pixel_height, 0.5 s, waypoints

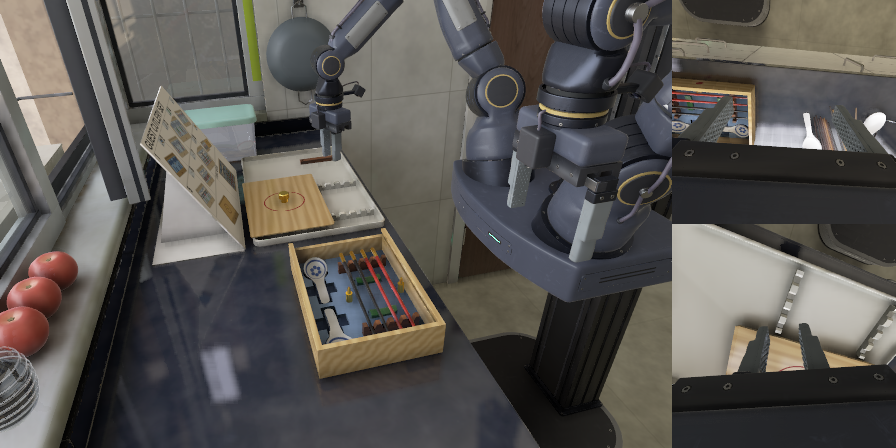R -29 455 1090, 0 100 0, 61 0 -79, 32. L 231 281 451, 0 100 0, 23 0 -97, 110. Base. Camera 557, -2 52 85, 100 4 0

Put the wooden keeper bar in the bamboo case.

R317137084500548500500 L546220276500500500500 B500500500
